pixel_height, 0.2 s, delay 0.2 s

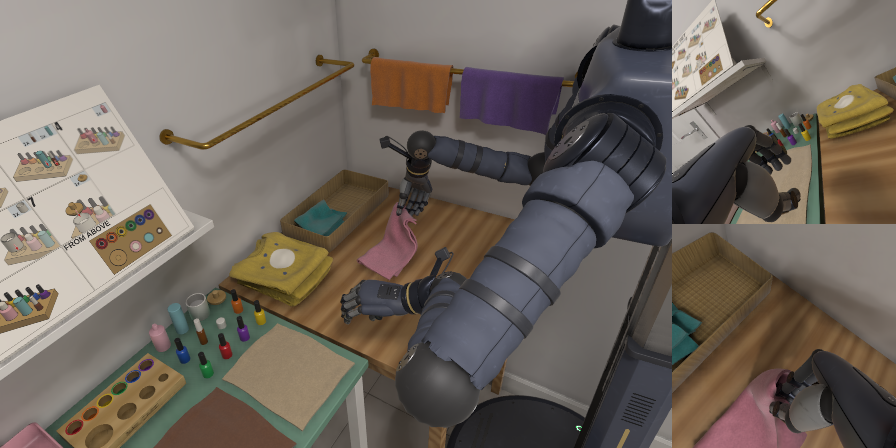R 127 749 1105, -38 87 -31, 39 46 80, 0, tips 18 37 125, 21 51 126, 4 46 125, -12 47 122, -28 49 109. L -1 720 696, -36 89 27, 88 42 -21, 32, tips 15 -24 124, 21 -70 126, 4 -70 125, -13 -71 122, -28 -73 109. Base. Camera 858, -5 58 82, 100 8 0

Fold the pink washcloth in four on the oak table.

R404213088502503495500t499522491i498485494m500494497r500501500l500501500 L362310138t500501501i500500500m500500500r500500500l500500500 B500500500
